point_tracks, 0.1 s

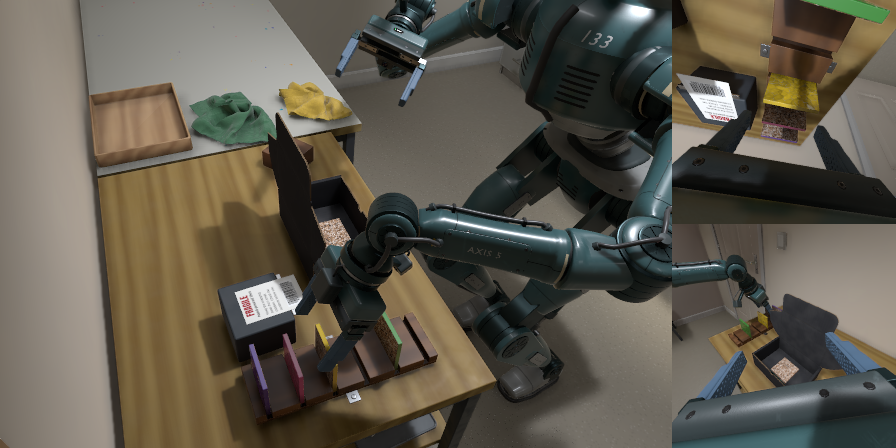R 63 -243 896, -41 83 -37, -90 -43 3, 110. L -28 155 728, -47 74 48, 36 65 -67, 88. Base. Camera 725, 3 -72 -70
0: (397.0, 34.0, 0.941)
1: (405.5, 98.5, 0.894)
2: (337.5, 66.5, 0.898)
10: (356.2, 273.6, 0.670)
11: (328.1, 365.4, 0.692)
12: (302.5, 304.1, 0.764)
base: (0.000, 0.000, 0.000)

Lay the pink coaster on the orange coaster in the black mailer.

0: (396.9, 33.9, 0.941)
1: (405.5, 98.4, 0.894)
2: (337.5, 66.4, 0.898)
10: (345.9, 279.9, 0.668)
11: (316.2, 372.1, 0.688)
12: (291.6, 310.0, 0.760)
